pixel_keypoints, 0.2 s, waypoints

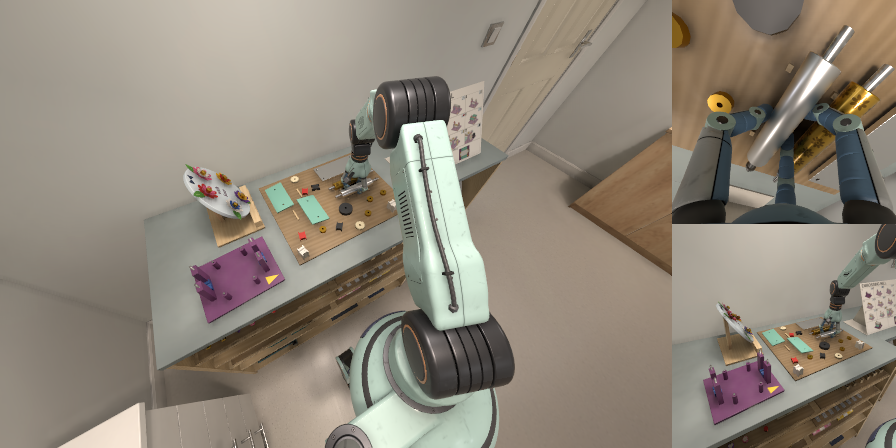R 82 -148 909, 0 57 82, -51 -71 49, 37, tips 0 -23 147, 22 18 149, -22 18 149. Base. Camera 690, 0 -57 -82

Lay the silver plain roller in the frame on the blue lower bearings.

R522404482522444488516435480t500517492i499492499m502491498
